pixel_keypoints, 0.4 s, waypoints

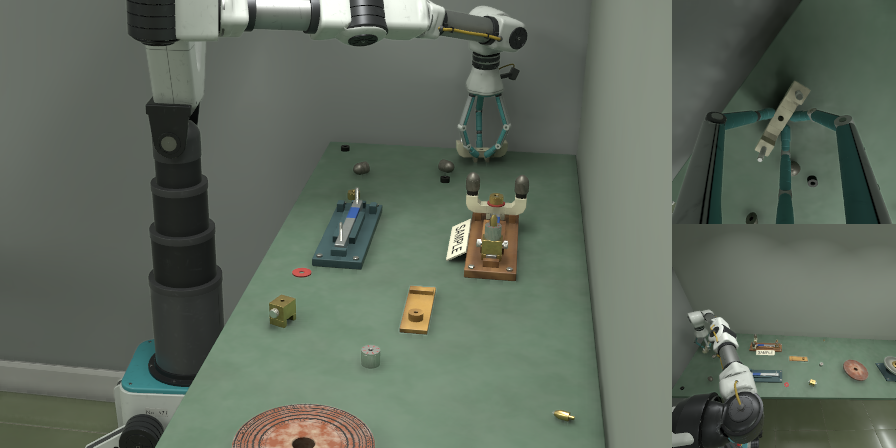R 328 -164 2301, 2 89 46, 1 46 -89, 21, tips 0 -21 198, 11 9 197, -11 9 197. Base. Camera 795, -1 -92 -40

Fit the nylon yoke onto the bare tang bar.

R637297482634370479635376485t500516495i487489494m512489495
